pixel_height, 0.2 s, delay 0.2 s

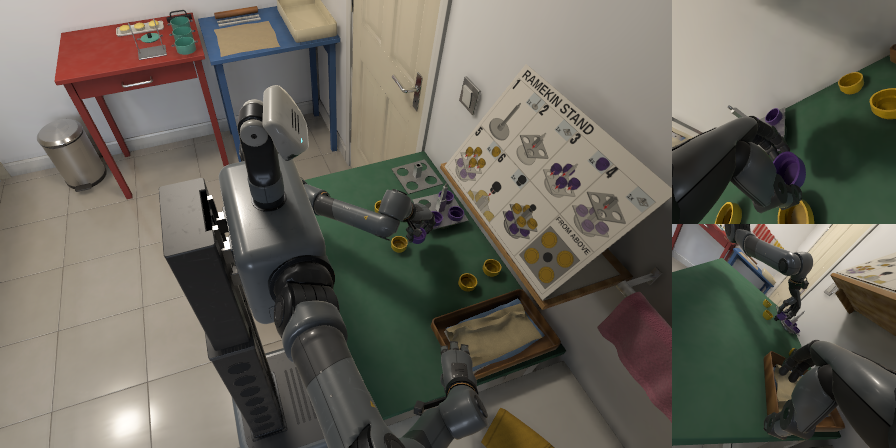R 260 1052 411, 14 96 23, 10 -25 96, 58, tips 17 10 124, 27 84 125, 6 84 124, -16 84 121. L 241 1065 851, 1 100 1, -78 1 -62, 46, tips 17 -16 124, 26 -78 125, 6 -78 125, -15 -72 121. Base. Camera 1148, -1 77 64, 100 1 0

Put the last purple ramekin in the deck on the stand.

R448370096500500500501t500500500i500500500m500500500r500500500 L412216083501481500485t501496499i500504499m500502499r500500500 B500500500
